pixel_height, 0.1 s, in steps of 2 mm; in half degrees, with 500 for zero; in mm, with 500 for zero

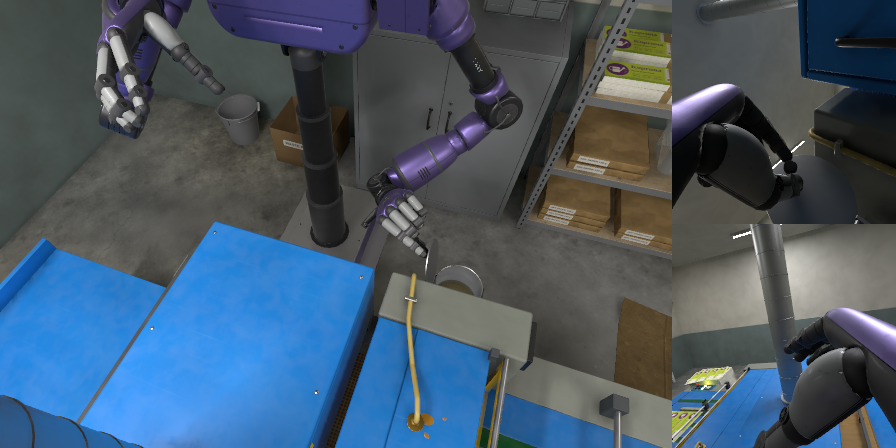R -342 510 699, 57 57 -59, -46 -37 -81, 168, tips 26 -19 216, 37 182 218, 7 183 219, -22 184 213, -49 181 180. L 189 1065 667, 57 12 -81, 38 84 39, 10, tips 26 -55 218, 28 -107 220, 10 -76 130, -17 -71 116, -37 -68 104. Camera 2107, -5 81 59, 100 6 0

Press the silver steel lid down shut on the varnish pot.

R178095799t500500500 L420249521500500500494t500496500i501506500m500499500r500500500l501500500
